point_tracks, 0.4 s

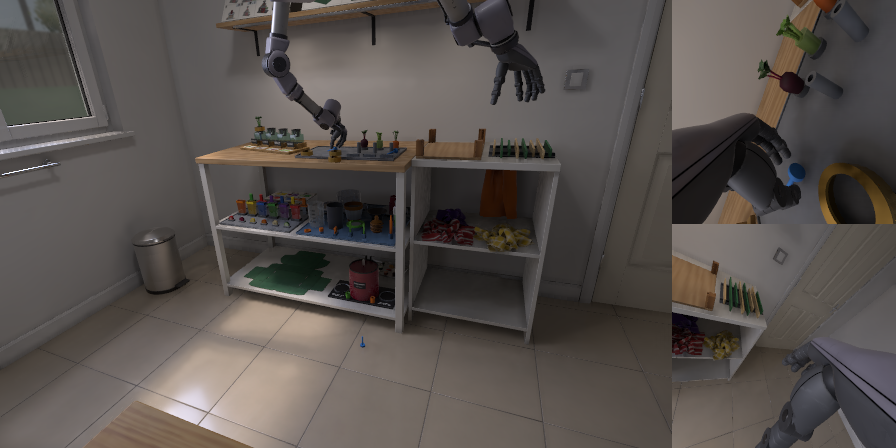R 473 -342 982, 6 93 37, 89 -22 40, 96, tips 15 -12 123, 26 105 124, 5 106 125, -16 106 122, -40 102 103. L -2 -388 1784, -30 73 61, -64 32 -70, 36, tips 15 -21 124, 23 -72 125, 5 -72 125, -11 -40 66, -27 -38 60. Base. Camera 1206, -6 -93 -37
0: (514.2, 48.9, 0.937)
1: (493.3, 99.2, 0.959)
2: (522.9, 96.0, 1.006)
3: (0.015, -0.012, 0.123)
4: (0.026, 0.105, 0.124)
5: (0.005, 0.106, 0.125)
6: (-0.016, 0.106, 0.122)
7: (-0.040, 0.102, 0.103)
10: (342.3, 122.6, 1.711)
11: (331.0, 145.5, 1.764)
12: (338.2, 143.6, 1.803)
13: (0.015, -0.021, 0.124)
14: (0.023, -0.072, 0.125)
15: (0.005, -0.072, 0.125)
16: (-0.011, -0.040, 0.066)
17: (-0.027, -0.038, 0.060)
base: (0.000, 0.000, 0.000)

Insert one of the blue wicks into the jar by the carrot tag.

0: (514.2, 48.8, 0.937)
1: (493.3, 99.2, 0.959)
2: (522.9, 96.0, 1.005)
10: (342.3, 125.6, 1.716)
11: (331.1, 148.3, 1.769)
12: (338.3, 146.4, 1.808)
13: (0.015, -0.022, 0.124)
15: (0.005, -0.073, 0.125)
16: (-0.011, -0.040, 0.067)
